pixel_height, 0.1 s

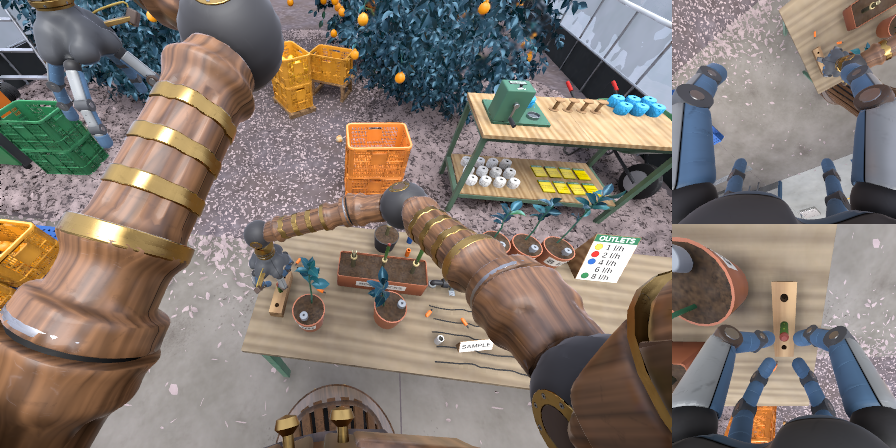R -222 901 441, 0 100 0, -62 0 79, 43, tips 0 -31 179, 32 0 179, 0 32 179, -32 0 179. L -463 306 551, 0 100 0, 99 0 13, 195, tips 0 110 179, 110 0 179, 0 -110 179, -110 0 179. Base. Camera 1061, 0 79 61, 100 0 0

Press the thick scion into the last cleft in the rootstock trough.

R276278147500500500501t500500500i500500500m500500500r500500500 L123109755500500500500 B500500500
